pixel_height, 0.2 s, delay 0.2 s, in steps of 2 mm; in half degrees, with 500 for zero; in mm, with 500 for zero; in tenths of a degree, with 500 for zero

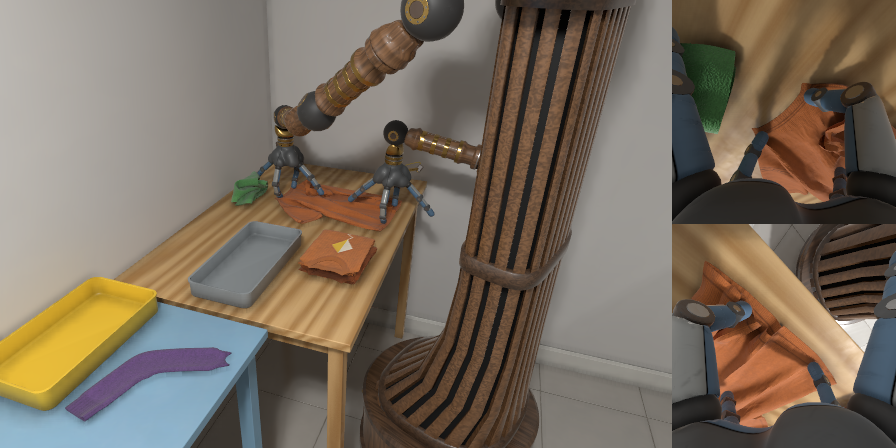R 203 761 1544, 0 100 0, -36 0 -93, 125, tips 0 -72 179, 146 0 157, 0 72 179, -146 0 158. L -174 761 1710, 0 100 0, 42 1 91, 83, tips 0 52 179, 146 0 157, 0 -51 179, -145 0 157. Base. Camera 1580, 1 47 88, 100 -2 0

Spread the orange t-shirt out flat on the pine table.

R389210409501499499497t500503500i500500500m502497501r500500500 L286189409500500500498t500495501i500500500m502502500r500500500 B500500500
